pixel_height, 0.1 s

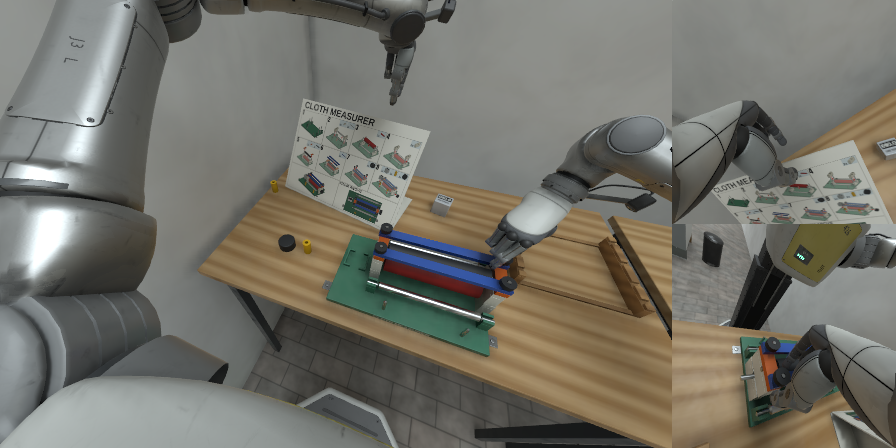R 354 407 277, -1 100 0, -86 0 -51, 25, tips 14 24 135, 15 82 135, 7 47 80, -11 44 71. L 149 204 621, 0 100 0, -34 0 -94, 24, tips 14 -23 134, 16 -79 136, 7 -47 80, -11 -43 71. Base. Camera 543, 0 74 68, 100 0 0

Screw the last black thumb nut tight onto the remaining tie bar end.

R505257139500490499492t501505500i501494500m499500500r500500500 L396093341500500500499t500500500i500500499m500500500r500500500
